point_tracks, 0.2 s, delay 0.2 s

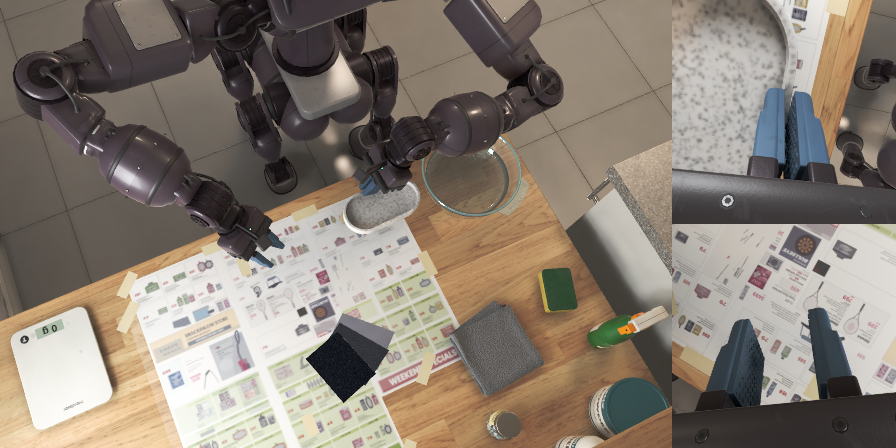R -135 57 1234, 56 54 63, -47 83 -30, 34. L 74 -80 1332, -45 51 73, -45 -84 31, 5. Camera 1361, 2 -33 -94
0: (228.3, 218.8, 1.159)
1: (275.0, 240.1, 1.242)
2: (261.4, 262.8, 1.226)
10: (397.9, 153.4, 1.244)
11: (366.4, 181.5, 1.336)
12: (371.7, 190.8, 1.328)

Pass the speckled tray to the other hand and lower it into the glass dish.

0: (213.4, 218.2, 1.150)
1: (258.0, 249.4, 1.227)
2: (238.5, 268.4, 1.213)
10: (436.9, 129.7, 1.262)
11: (410.2, 169.1, 1.346)
12: (417.7, 174.2, 1.342)
